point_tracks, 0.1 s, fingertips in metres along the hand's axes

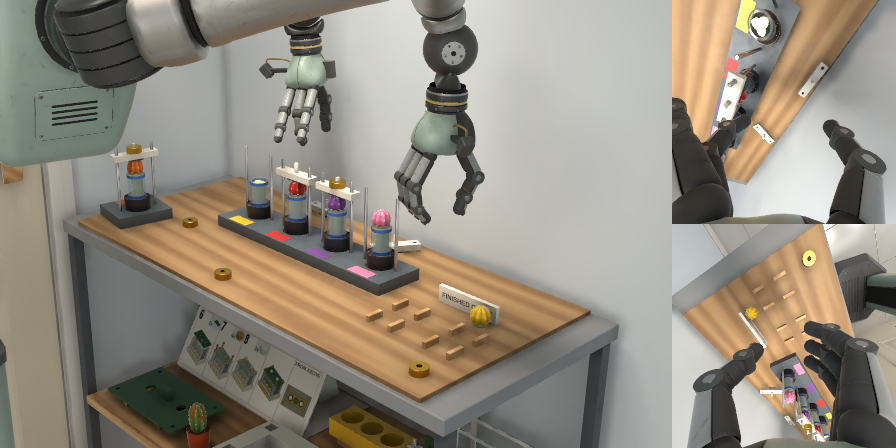R 152 -26 1511, -3 94 35, -95 8 -32, 47, tips 0 -33 145, 23 31 147, 0 32 147, -23 31 147. L -42 -177 1939, 8 95 31, 40 -31 86, 85, tips 0 56 146, 23 -102 129, 0 -47 147, -23 -102 129. Base. Camera 1578, 1 -93 -36
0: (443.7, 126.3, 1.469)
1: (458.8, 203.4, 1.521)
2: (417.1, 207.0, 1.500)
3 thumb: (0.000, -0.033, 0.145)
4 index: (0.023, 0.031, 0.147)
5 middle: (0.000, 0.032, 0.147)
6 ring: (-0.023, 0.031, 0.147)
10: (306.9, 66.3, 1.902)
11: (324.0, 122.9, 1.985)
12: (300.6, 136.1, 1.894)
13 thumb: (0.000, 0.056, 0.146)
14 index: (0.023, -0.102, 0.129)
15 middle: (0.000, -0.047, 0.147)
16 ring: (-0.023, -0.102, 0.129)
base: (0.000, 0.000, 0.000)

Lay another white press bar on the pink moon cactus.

0: (443.7, 126.3, 1.469)
1: (458.6, 203.5, 1.521)
2: (417.1, 207.0, 1.500)
5 middle: (0.000, 0.031, 0.146)
10: (308.9, 73.4, 1.937)
11: (323.1, 128.6, 2.016)
12: (314.0, 140.7, 1.935)
13 thumb: (0.000, 0.048, 0.145)
14 index: (0.023, -0.103, 0.129)
15 middle: (0.000, -0.035, 0.147)
16 ring: (-0.023, -0.103, 0.129)
